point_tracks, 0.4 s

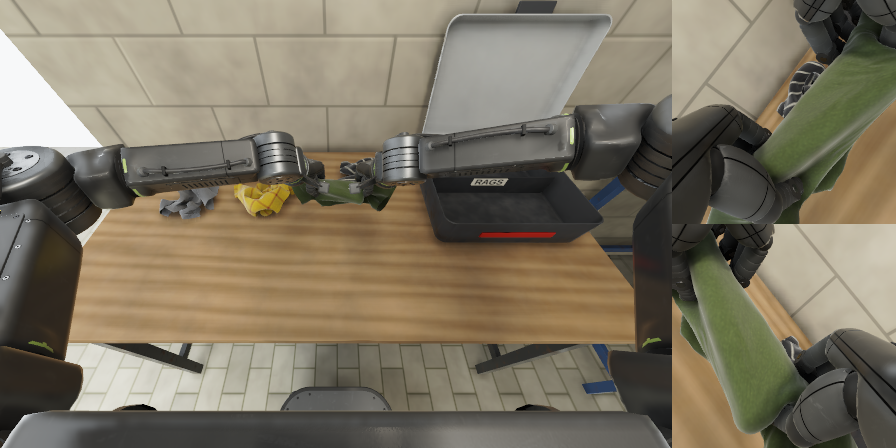R 66 -71 585, -2 57 82, -28 -79 54, 2, tips 15 37 102, 17 54 104, 4 49 103, -10 49 102, -23 50 92. L -48 -75 588, 1 57 82, -34 78 -53, 1, tips 15 -36 101, 17 -51 104, 4 -49 103, -11 -48 103, -23 -48 92. Base. Head 0 52. Camera 603, 0 -61 -79
0: (369.4, 152.0, 0.486)
1: (364.3, 196.2, 0.579)
2: (361.2, 189.6, 0.591)
3: (0.015, 0.037, 0.102)
4: (0.017, 0.054, 0.104)
5: (0.004, 0.049, 0.103)
6: (-0.010, 0.049, 0.102)
7: (-0.023, 0.050, 0.092)
10: (309.7, 150.9, 0.489)
11: (313.0, 194.8, 0.582)
12: (316.3, 188.7, 0.593)
13: (0.015, -0.036, 0.101)
14: (0.017, -0.051, 0.104)
15: (0.004, -0.049, 0.103)
16: (-0.011, -0.048, 0.103)
17: (-0.023, -0.048, 0.092)
base: (0.000, 0.000, 0.000)
head: (0.000, 0.907)

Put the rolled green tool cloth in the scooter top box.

0: (369.2, 148.8, 0.481)
1: (364.1, 193.6, 0.574)
2: (361.2, 187.5, 0.585)
3: (0.017, 0.057, 0.090)
4: (0.017, 0.038, 0.099)
5: (0.004, 0.047, 0.102)
6: (-0.010, 0.048, 0.102)
7: (-0.023, 0.051, 0.092)
10: (309.6, 147.1, 0.483)
11: (312.9, 192.1, 0.576)
12: (316.2, 186.2, 0.587)
13: (0.016, -0.056, 0.091)
14: (0.017, -0.036, 0.099)
15: (0.004, -0.045, 0.102)
16: (-0.010, -0.048, 0.102)
